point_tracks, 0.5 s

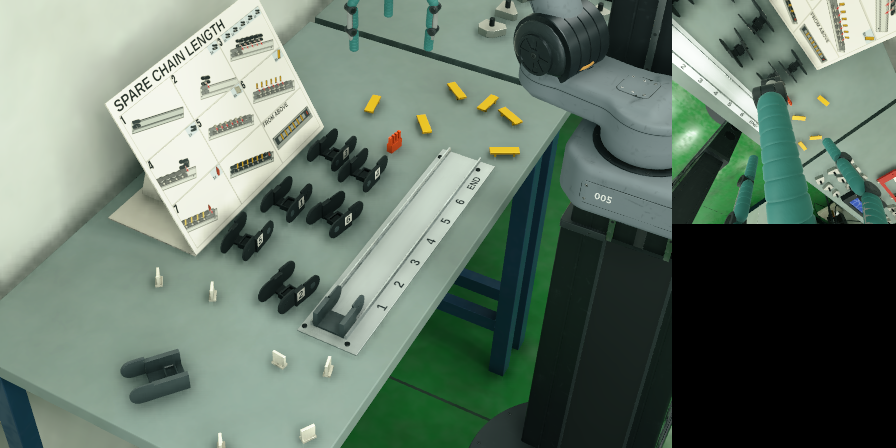R 92 -317 1842, 0 74 67, -87 -33 37, 128. Base. Camera 1272, 0 -74 -67
0: (391.5, -26.0, 1.762)
1: (428.3, 48.8, 1.815)
2: (351.2, 25.8, 1.869)
base: (0.000, 0.000, 0.000)

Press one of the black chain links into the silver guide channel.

0: (368.4, -13.7, 1.751)
1: (395.5, 58.1, 1.810)
2: (339.2, 40.5, 1.851)
